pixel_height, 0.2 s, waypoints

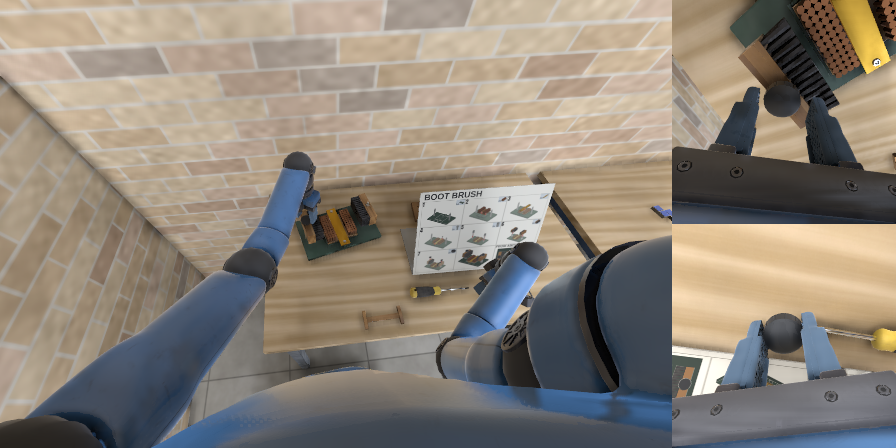R 468 817 312, -3 100 4, -89 -1 -45, 34. L -100 727 524, 0 100 0, 89 0 -45, 46. Base. Head -11 56. Camera 879, 0 83 56, 100 0 0

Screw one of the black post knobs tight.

R469280081503467499467 L305215152500500500500 B500500500 E500500
